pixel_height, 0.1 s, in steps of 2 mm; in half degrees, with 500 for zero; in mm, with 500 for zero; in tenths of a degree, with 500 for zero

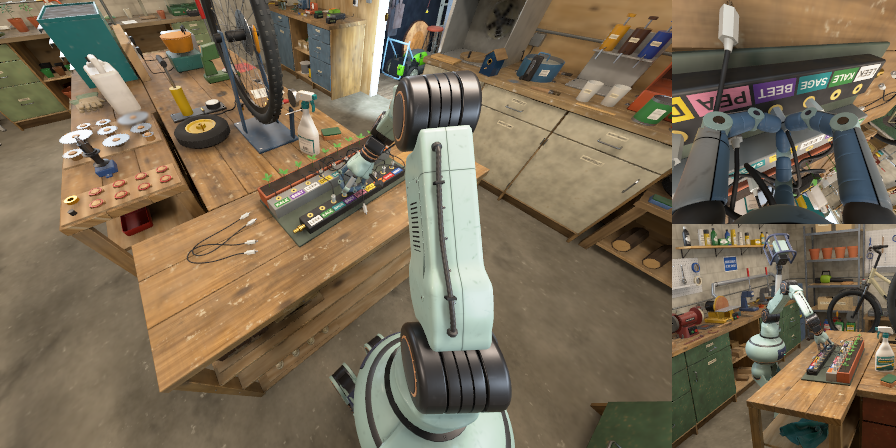R 31 560 606, -47 88 -11, -86 -48 -16, 7, tips 0 -12 131, 9 5 134, -11 5 134. Base. Camera 1510, 0 78 63, 100 0 0

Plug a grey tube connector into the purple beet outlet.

R345188478500500500518t500491502i510507498m492506498 B500500500
